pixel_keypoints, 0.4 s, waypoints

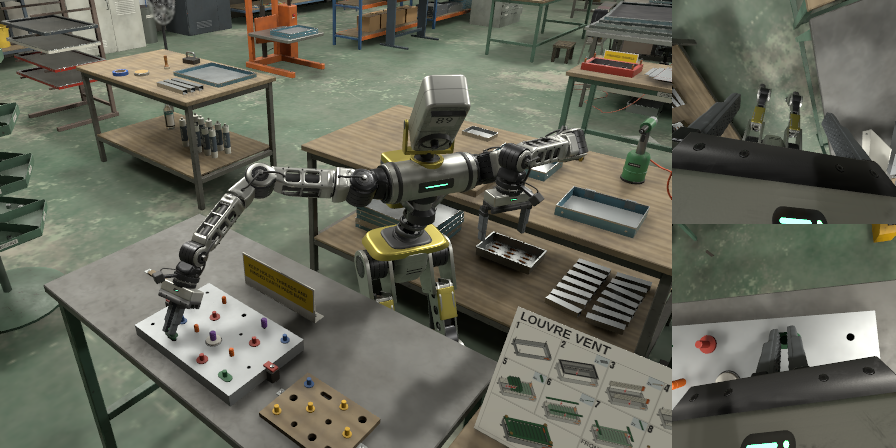R -443 279 1483, -30 95 -2, -85 -26 46, 11. L 432 20 1448, 0 87 50, -94 17 -29, 110. Base. Camera 1051, 0 -87 -50

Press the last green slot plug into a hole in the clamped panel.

R349604509338669511333665508 L671449500 B500500500
